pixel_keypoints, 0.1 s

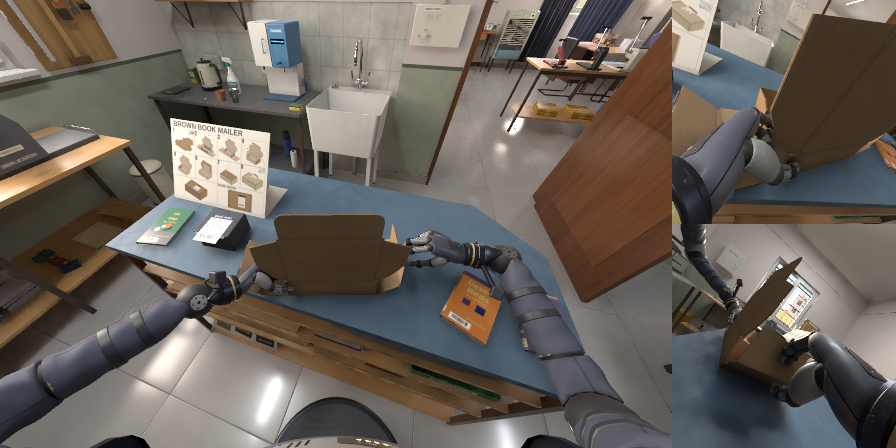R 200 95 619, -71 34 62, -66 -64 -40, 34, tips 14 22 125, 24 71 125, 6 72 126, -10 40 67, -21 39 60. L -119 147 607, 88 34 32, -5 74 -67, 27, tips 17 -17 125, 17 -74 125, 7 -45 63, -10 -43 56, -22 -42 51. Base. Head 0 46. Camera 589, 0 -70 -72

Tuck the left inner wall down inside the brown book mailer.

R599528521562557508551539494t500500500i500502500m500500500r500500500l500500500 L412562508455590514457574498t499494499i499502499m500500502r500501501l501501501
